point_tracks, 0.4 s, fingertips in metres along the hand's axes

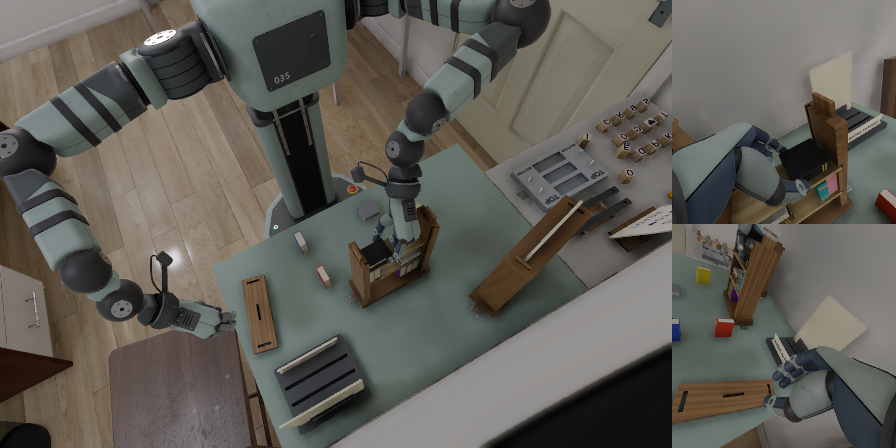R -229 184 775, 22 18 96, 89 37 -28, 19, tips 13 24 104, 20 55 105, 5 55 106, -8 34 55. L 95 49 756, -36 62 70, -46 -77 44, 25, tips 13 -13 104, 12 -62 105, 5 -37 55, -8 -36 49. Base. Camera 891, -9 -45 -89
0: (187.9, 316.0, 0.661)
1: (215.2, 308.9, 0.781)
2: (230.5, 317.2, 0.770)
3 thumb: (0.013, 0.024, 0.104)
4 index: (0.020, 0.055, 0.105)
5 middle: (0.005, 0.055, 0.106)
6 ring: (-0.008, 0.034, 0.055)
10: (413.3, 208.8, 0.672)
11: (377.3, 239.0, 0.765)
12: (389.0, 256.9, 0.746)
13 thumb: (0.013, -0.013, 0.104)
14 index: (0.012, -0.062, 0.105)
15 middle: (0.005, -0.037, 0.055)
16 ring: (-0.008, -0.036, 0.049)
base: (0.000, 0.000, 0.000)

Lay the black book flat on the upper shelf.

0: (188.0, 315.8, 0.661)
1: (215.2, 308.8, 0.781)
2: (230.6, 317.0, 0.770)
5 middle: (0.005, 0.056, 0.105)
10: (414.5, 210.0, 0.674)
11: (379.0, 242.7, 0.763)
12: (386.6, 254.5, 0.750)
13 thumb: (0.014, -0.019, 0.103)
14 index: (0.014, -0.056, 0.104)
16 ring: (-0.008, -0.036, 0.048)
